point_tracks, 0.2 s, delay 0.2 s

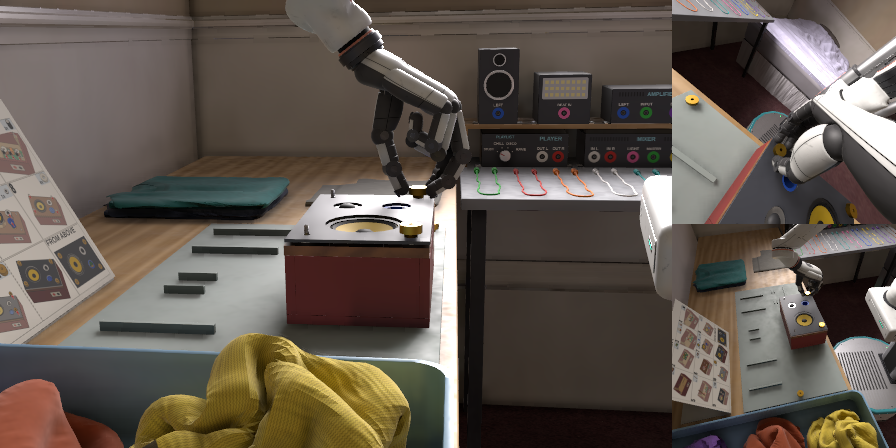R 117 -59 1162, 1 98 21, 100 -1 -1, 22, tips 21 44 176, 34 88 177, 8 87 177, -14 61 79, -32 59 72. Base. Camera 347, -2 -97 -23
0: (417.7, 97.2, 1.137)
1: (401.8, 182.1, 1.163)
2: (431.4, 181.8, 1.162)
3: (0.021, 0.044, 0.176)
4: (0.034, 0.088, 0.177)
5: (0.008, 0.087, 0.177)
6: (-0.014, 0.061, 0.079)
7: (-0.032, 0.059, 0.072)
base: (0.000, 0.000, 0.000)

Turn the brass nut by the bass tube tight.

0: (417.8, 97.2, 1.135)
1: (408.7, 184.1, 1.146)
2: (426.2, 179.6, 1.178)
4: (0.034, 0.089, 0.177)
5: (0.008, 0.089, 0.177)
6: (-0.014, 0.060, 0.082)
7: (-0.031, 0.059, 0.075)
